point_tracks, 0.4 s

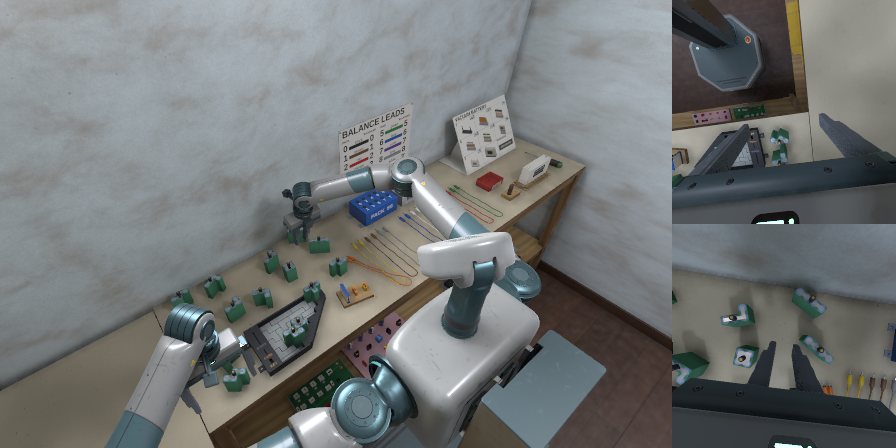R -134 58 1395, -11 59 80, 80 -43 43, 30. L -258 381 850, 5 75 66, -80 43 -43, 128. Base. Camera 1093, -5 -75 -66
0: (301.1, 219.6, 1.299)
1: (294.4, 241.2, 1.385)
2: (305.3, 235.3, 1.406)
10: (210.0, 361.3, 0.770)
11: (193.6, 407.2, 0.818)
12: (252.6, 367.8, 0.881)
base: (0.000, 0.000, 0.000)

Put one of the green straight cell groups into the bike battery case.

0: (299.4, 206.2, 1.381)
1: (290.2, 223.5, 1.474)
2: (300.5, 218.2, 1.495)
10: (210.2, 361.1, 0.770)
11: (193.7, 407.1, 0.818)
12: (252.7, 367.7, 0.881)
